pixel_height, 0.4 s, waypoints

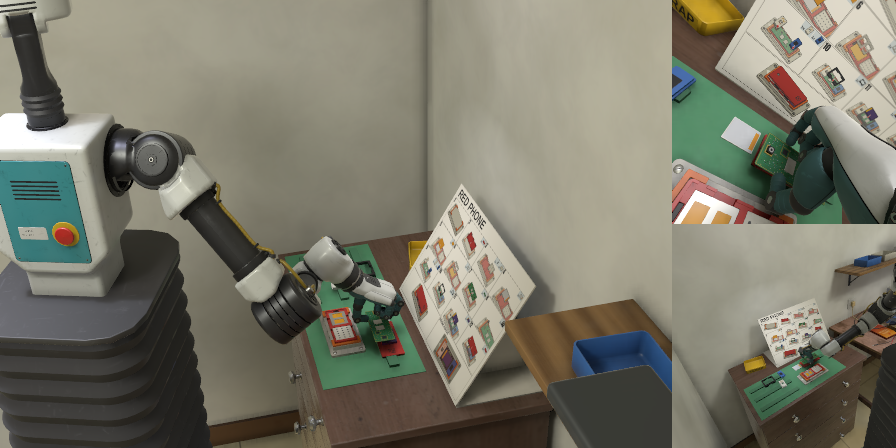R 30 1164 1542, 1 100 0, 98 -1 19, 24, tips 17 19 107, 17 72 108, 6 45 63, -10 43 56, -22 42 51. Base. Camera 1196, -3 51 86, 100 5 0

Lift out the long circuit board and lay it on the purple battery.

R385330007500500500485t500507498i502490496m500499501r500499500l500500500 B500500500
